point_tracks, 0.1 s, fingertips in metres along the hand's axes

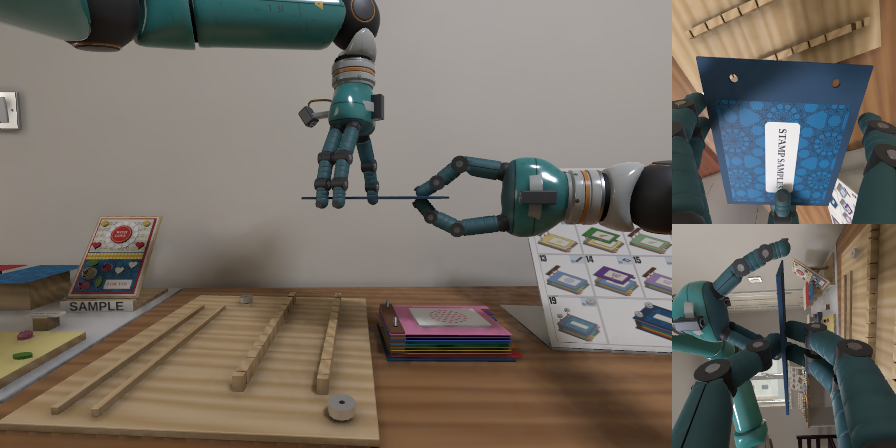R 117 -34 423, -92 -3 39, 0 100 8, 0, tips 0 -8 145, 12 7 147, -12 7 146. L 26 -40 464, 1 100 8, 45 -8 89, 126, tips 0 76 145, 12 -73 146, -12 -74 146. Base. Head 36 4. Camera 212, 0 -100 -8
0: (534.5, 196.5, 0.376)
1: (426.5, 188.7, 0.422)
2: (426.2, 204.4, 0.424)
3 thumb: (0.000, -0.008, 0.145)
4 index: (0.012, 0.007, 0.147)
5 middle: (-0.012, 0.007, 0.146)
10: (352.7, 107.5, 0.454)
11: (371.4, 194.7, 0.529)
12: (329.3, 195.2, 0.399)
13 thumb: (0.000, 0.076, 0.145)
14 index: (0.012, -0.073, 0.146)
15 middle: (-0.012, -0.074, 0.146)
base: (0.000, 0.000, 0.000)
head: (0.620, 0.077)

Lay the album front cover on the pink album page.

0: (534.8, 196.5, 0.376)
1: (426.7, 188.7, 0.422)
2: (426.4, 204.3, 0.424)
3 thumb: (0.000, 0.004, 0.139)
4 index: (0.012, -0.002, 0.142)
5 middle: (-0.012, -0.002, 0.142)
10: (352.7, 107.2, 0.454)
11: (371.3, 194.5, 0.529)
12: (329.6, 194.9, 0.399)
13 thumb: (0.000, 0.071, 0.145)
14 index: (0.012, -0.068, 0.146)
15 middle: (-0.012, -0.069, 0.146)
